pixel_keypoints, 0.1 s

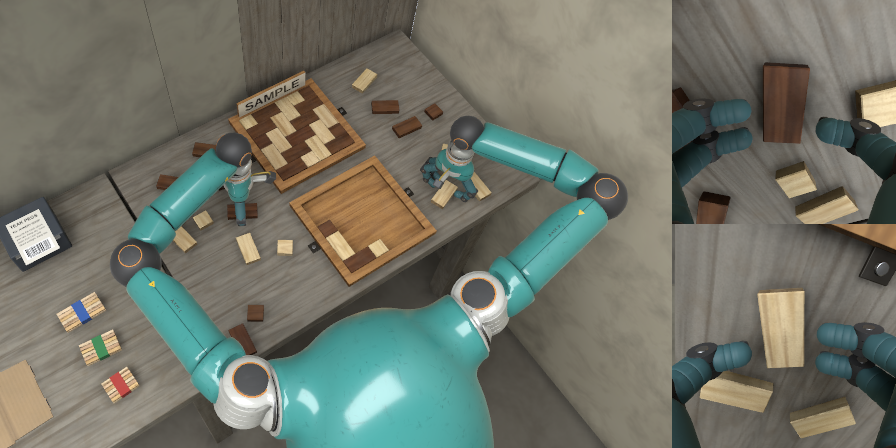R 266 -84 1635, -5 46 88, -81 -53 23, 44, tips 0 -31 130, 12 30 131, -12 30 131. L -221 -41 1586, -5 46 88, 9 88 -46, 44, tips 0 31 130, 12 -30 131, -12 -30 131. Base. Camera 1423, 5 -47 -88

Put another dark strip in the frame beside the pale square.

R618407500620458499596436501t500500500i500500500m500500500 L403437508406492508406461506t500496499i500501499m500501499
